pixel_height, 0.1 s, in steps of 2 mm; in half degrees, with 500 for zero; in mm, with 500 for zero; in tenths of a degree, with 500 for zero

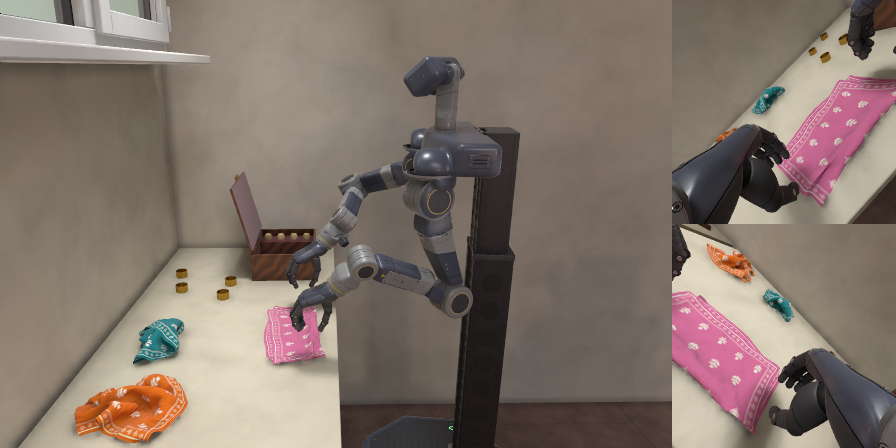R -100 651 1490, -11 99 -3, -96 -11 -27, 35, tips 15 22 124, 21 72 125, 4 72 125, -12 72 122, -28 74 109. L -64 650 1218, -11 99 2, 97 11 -22, 35, tips 15 -22 124, 21 -72 125, 4 -71 125, -12 -72 122, -28 -74 109. Base. Camera 1542, 0 29 96, 100 0 0

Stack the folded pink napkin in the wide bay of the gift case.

R301282448500491499501t500500500i500500500m500500500r500500500l500500500 L311322449500509499499t500500500i500500500m500500500r499500500l500501500 B500500500
